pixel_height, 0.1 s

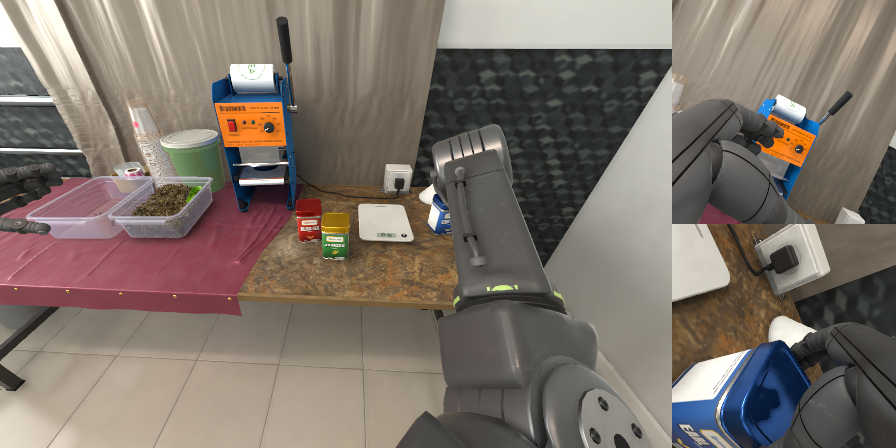R 354 405 712, 34 94 6, -16 -1 99, 79, tips 9 -6 104, 18 86 104, 4 86 105, -8 36 47, -18 35 43. L -376 163 293, 86 16 49, 40 39 -83, 81, tips 13 10 103, 18 -89 104, 3 -89 105, -11 -90 102, -24 -88 86. Camera 513, 0 57 82, 100 0 0

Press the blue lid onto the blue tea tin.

R448199109499500500501t500499500i500501500m500501500r500499500l500500500 L045196350
